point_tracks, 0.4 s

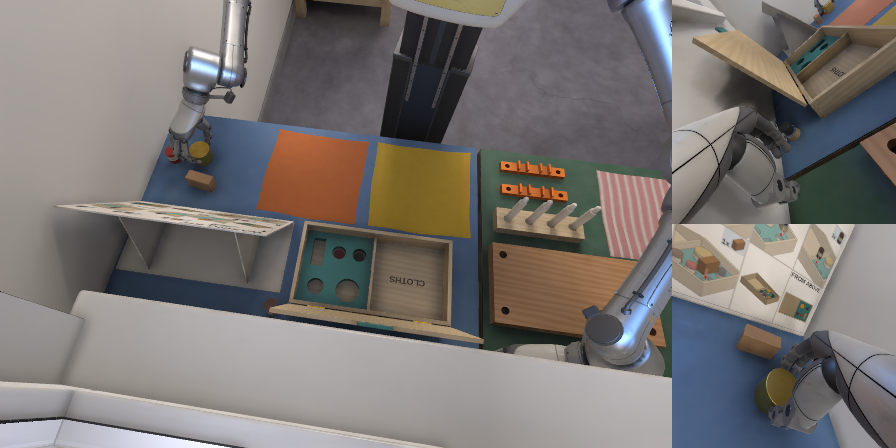R -378 -208 1067, -1 42 91, -62 71 -33, 48, tips 14 21 134, 26 85 136, 7 85 135, -11 81 131. L 352 296 800, -9 50 86, 100 6 7, 42, tips 14 -22 134, 25 -79 136, 6 -80 135, -11 -81 131. Base. Camera 926, 1 -42 -91
0: (183.8, 119.8, 0.958)
1: (207.9, 140.5, 1.078)
2: (189.9, 156.3, 1.056)
3: (0.014, 0.021, 0.134)
4: (0.026, 0.085, 0.136)
5: (0.007, 0.085, 0.135)
6: (-0.011, 0.081, 0.131)
10: (534.4, 352.7, 0.696)
11: (517.9, 365.4, 0.802)
12: (489.3, 364.3, 0.798)
13: (0.014, -0.022, 0.134)
14: (0.025, -0.079, 0.136)
15: (0.006, -0.080, 0.135)
16: (-0.011, -0.081, 0.131)
base: (0.000, 0.000, 0.000)

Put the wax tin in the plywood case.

0: (178.1, 104.1, 0.894)
1: (202.3, 129.8, 1.011)
2: (187.2, 142.6, 0.994)
3: (0.017, 0.058, 0.122)
4: (0.023, 0.060, 0.130)
5: (0.006, 0.069, 0.131)
6: (-0.011, 0.077, 0.131)
10: (534.4, 352.7, 0.696)
11: (518.0, 365.4, 0.802)
12: (489.2, 364.3, 0.798)
13: (0.014, -0.021, 0.134)
